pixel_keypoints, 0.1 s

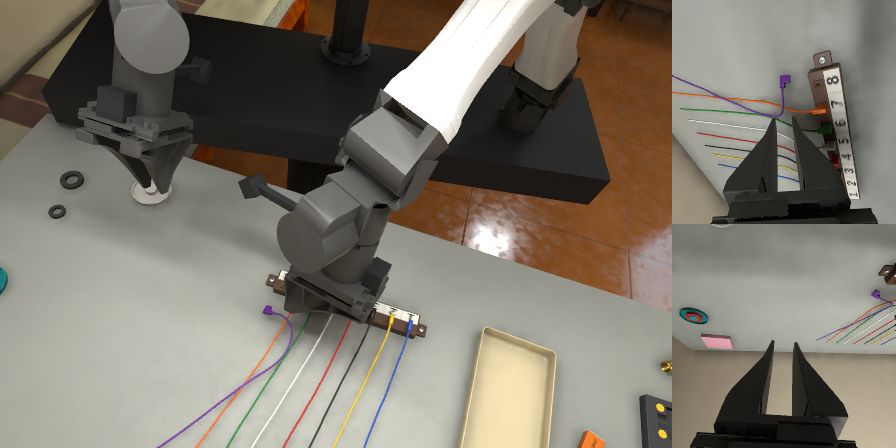R -212 -50 565, -24 90 36, 94 31 -13, 20. L -52 95 594, -24 76 60, 44 -47 77, 16. Camera 601, 11 -55 -83

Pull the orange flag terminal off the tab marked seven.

R334288504304433497336448503 L477503500464600500450626500
